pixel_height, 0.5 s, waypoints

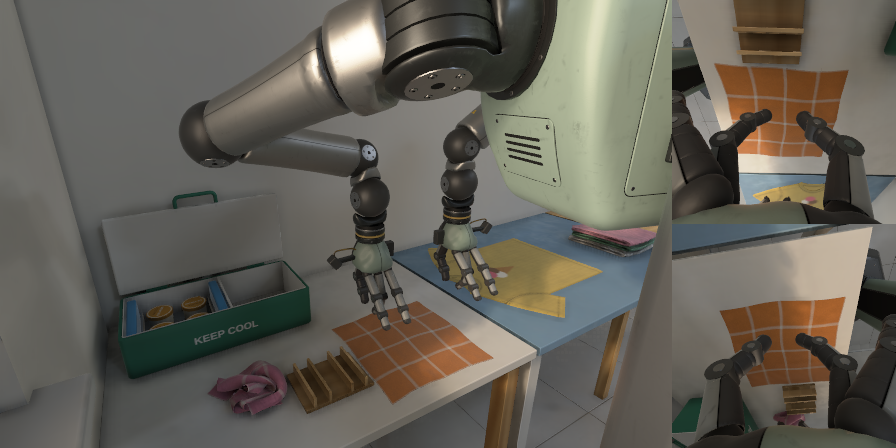R 262 433 798, 1 100 0, 41 -1 -91, 28, tips 0 -24 145, 23 102 129, 0 21 147, -23 102 129. L 58 434 706, 0 100 -1, -41 0 91, 28, tips 0 24 145, 23 -102 129, 0 -22 146, -23 -103 129. Base. Camera 573, -1 34 94, 100 3 0

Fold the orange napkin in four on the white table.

R444321018501494501499t500499500i500500500m500500499r500500500 L368350018501494501501t500499500i500500500m500500500r500499500
